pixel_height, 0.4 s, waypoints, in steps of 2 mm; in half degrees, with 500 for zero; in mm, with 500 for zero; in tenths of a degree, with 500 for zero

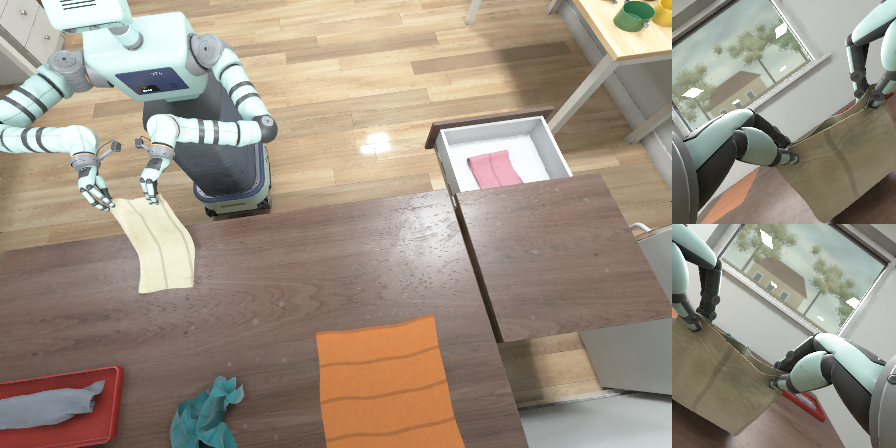R -660 759 388, 33 75 -56, 10 -62 -77, 0, tips 12 31 106, 22 39 104, 4 42 106. L -538 759 404, -18 76 -63, -10 62 78, 0, tips 12 -32 106, 16 -45 106, 3 -42 107. Base. Camera 1756, -4 92 39, 100 4 0

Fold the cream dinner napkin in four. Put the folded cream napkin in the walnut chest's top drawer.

R091197528514500502500t502520492i495491496m500493497 L139191528514500502500t502481493i500511496m501508496 B500500500
